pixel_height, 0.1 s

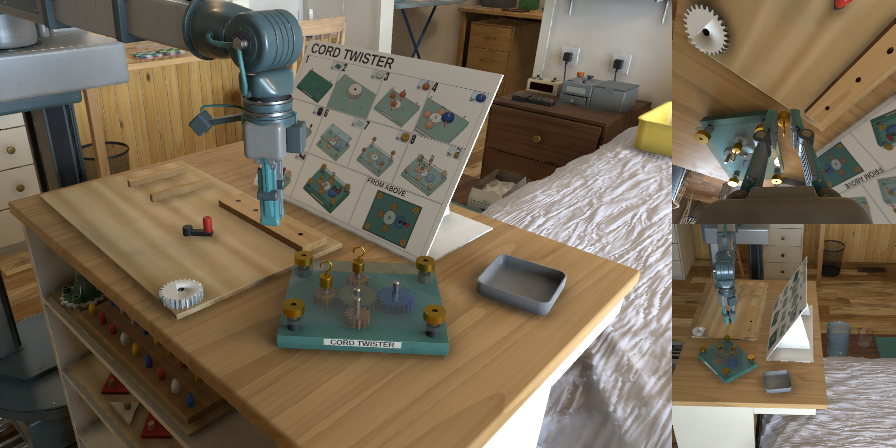R -82 334 711, 1 100 -1, 14 1 99, 15. Base. Camera 430, 1 44 90, 100 -2 0

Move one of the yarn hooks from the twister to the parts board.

R248200086501494501485 B500500500
